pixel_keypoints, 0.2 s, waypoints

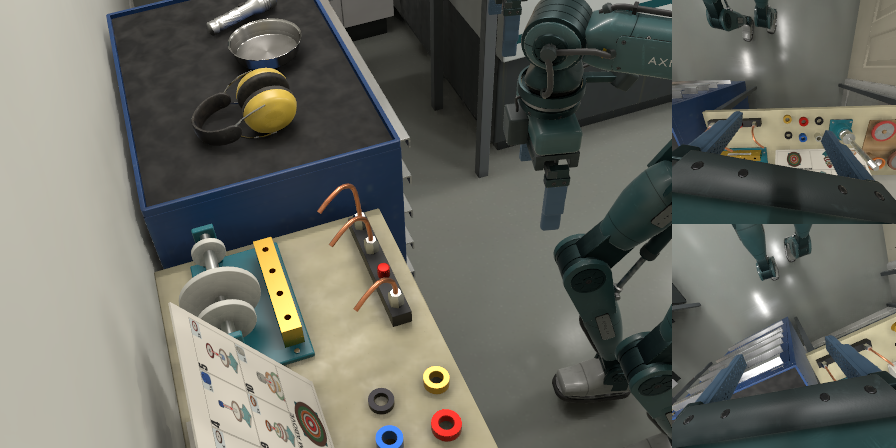R 258 -306 1219, 9 70 71, 3 71 -70, 110. L 242 -47 934, 9 69 71, 3 71 -70, 110. Base. Camera 997, -10 -69 -71

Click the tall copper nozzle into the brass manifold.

R667118500655174500671241500 L709320500712499500688388500 B542518529
